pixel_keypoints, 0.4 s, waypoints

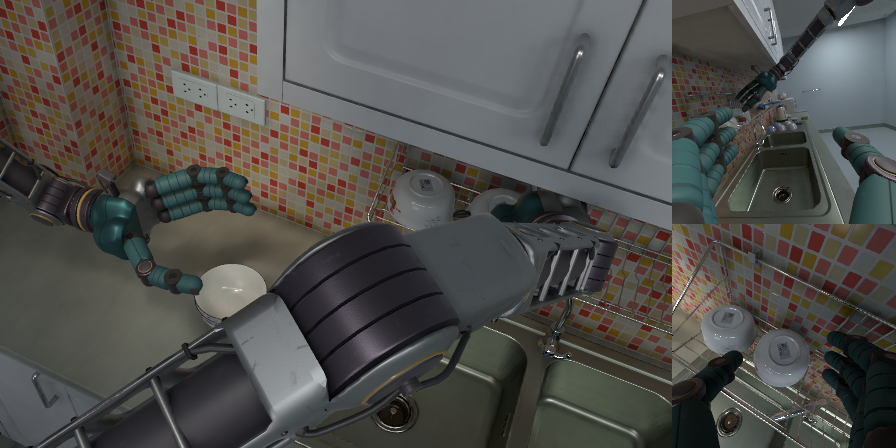R 315 -22 1147, 2 -19 98, 99 -15 -5, 143, tips 0 -87 232, 37 84 235, 0 84 235, -37 84 235. L -212 22 1105, 94 19 -29, -33 76 -57, 170, tips 0 100 232, 37 -98 235, 0 -98 234, -37 -98 235. Camera 1156, 8 -70 -71

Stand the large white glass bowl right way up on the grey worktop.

R678505565619495559707480558t500500500i500501500m500501500r500501500 L319498500t500501500i500500500m500500500r500500500
